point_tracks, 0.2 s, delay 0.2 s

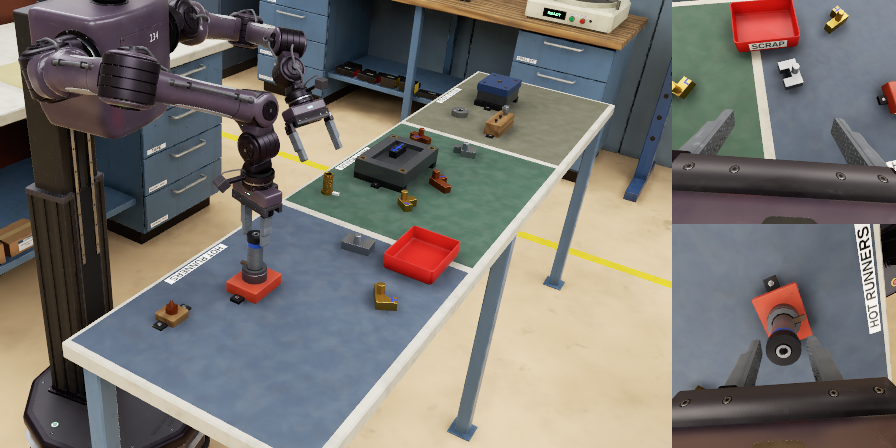R -172 22 1592, -8 86 50, -69 -41 60, 50. L -38 -182 1846, 38 92 4, -69 31 -65, 110. Base. Camera 964, 8 -86 -50
0: (256.4, 183.4, 1.532)
1: (265.1, 240.4, 1.571)
2: (244.5, 226.6, 1.613)
10: (301.1, 104.3, 1.841)
11: (300.7, 156.1, 1.804)
12: (337.8, 143.0, 1.888)
base: (0.000, 0.000, 0.000)

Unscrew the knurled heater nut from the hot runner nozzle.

0: (256.3, 183.6, 1.532)
1: (259.0, 236.6, 1.583)
2: (250.2, 230.6, 1.601)
10: (301.1, 104.3, 1.841)
11: (300.6, 156.1, 1.804)
12: (337.7, 143.0, 1.888)
